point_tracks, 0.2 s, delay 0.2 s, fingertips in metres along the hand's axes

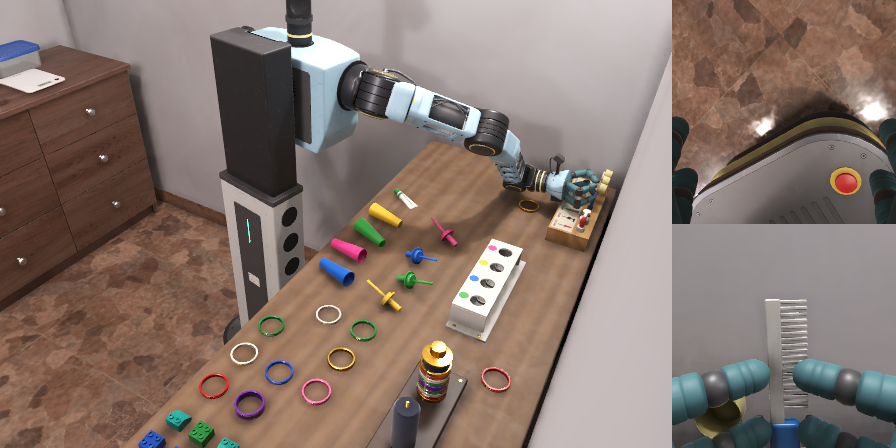R 699 -88 1455, 85 20 -49, -52 53 -67, 10, tips 19 -14 107, 19 12 107, -19 15 108, -19 -15 108. L -216 58 2013, -22 73 65, 95 1 32, 112, tips 19 66 131, 19 -66 131, -19 -66 131, -19 66 131. Base. Camera 1665, 0 -81 -59
0: (552.4, 182.4, 1.514)
1: (600.9, 187.0, 1.465)
2: (598.6, 192.6, 1.444)
3 thumb: (0.019, -0.014, 0.107)
4 index: (0.019, 0.012, 0.107)
5 middle: (-0.019, 0.015, 0.108)
6 ring: (-0.019, -0.015, 0.108)
10: (281.0, 214.7, 1.935)
11: (293.3, 238.9, 2.034)
12: (257.9, 238.9, 1.992)
13 thumb: (0.019, 0.066, 0.131)
14 index: (0.019, -0.066, 0.131)
15 middle: (-0.019, -0.066, 0.131)
16 ring: (-0.019, 0.066, 0.131)
base: (0.000, 0.000, 0.000)

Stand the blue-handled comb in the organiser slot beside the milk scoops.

0: (551.2, 185.8, 1.522)
1: (599.7, 189.8, 1.476)
2: (596.8, 197.1, 1.449)
3 thumb: (0.019, -0.020, 0.108)
4 index: (0.019, 0.019, 0.108)
5 middle: (-0.019, 0.019, 0.108)
6 ring: (-0.019, -0.020, 0.108)
10: (280.9, 214.7, 1.935)
11: (293.2, 238.9, 2.034)
12: (257.8, 239.0, 1.992)
